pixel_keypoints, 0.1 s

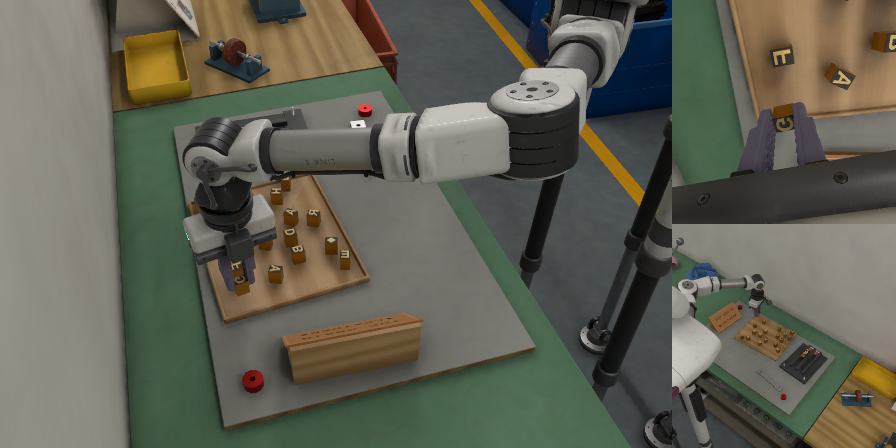R -138 76 952, 2 72 69, 90 -31 31, 18. Base. Camera 772, -3 -73 -68

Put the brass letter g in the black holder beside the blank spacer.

R391460498395557502409551495 B500500500
